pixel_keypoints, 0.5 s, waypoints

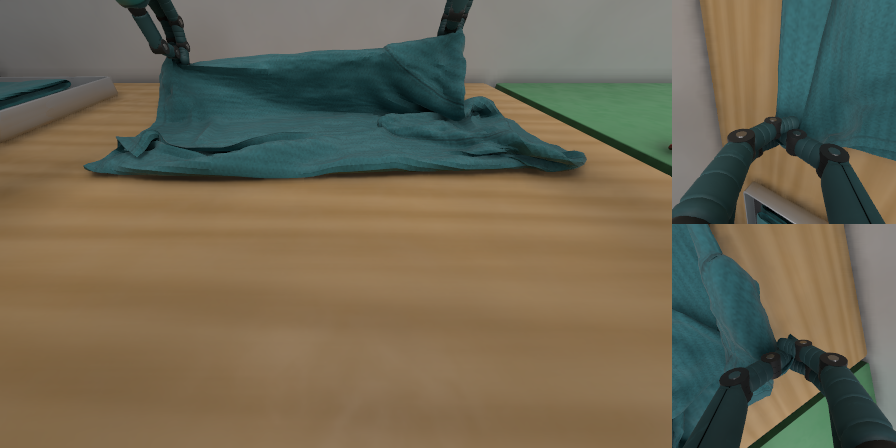R 193 -327 402, 4 44 90, 36 -84 40, 0, tips 0 0 145, 12 2 147, -12 11 145. L -288 -308 435, -1 36 93, 0 93 -36, 0, tips 0 -1 143, 12 8 142, -12 -11 145. Base. Head 0 42. Camera 161, 0 -74 -67

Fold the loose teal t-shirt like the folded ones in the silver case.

R632120634601242609603232604t500527480i500477486m500479490 L305148582350268562353258561t500476483i500513492m500520491 B500500500
